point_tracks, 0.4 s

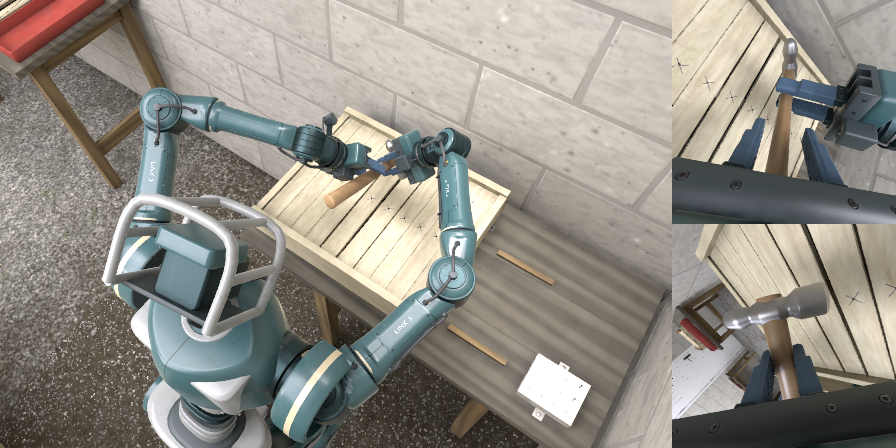R 120 -140 1268, -60 12 79, 41 90 17, 23. L 81 -123 1214, 65 19 74, 76 -6 -65, 45. Base. Camera 1287, -5 -51 -86
0: (420.8, 153.9, 1.173)
1: (381.2, 156.9, 1.264)
2: (388.2, 173.2, 1.271)
10: (336.4, 154.9, 1.126)
11: (381.2, 168.0, 1.193)
12: (359.0, 171.5, 1.235)
base: (0.000, 0.000, 0.000)

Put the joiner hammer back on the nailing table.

0: (420.9, 153.4, 1.171)
1: (383.1, 160.7, 1.264)
2: (386.4, 168.3, 1.267)
10: (332.7, 147.3, 1.122)
11: (380.6, 160.3, 1.184)
12: (353.2, 165.0, 1.236)
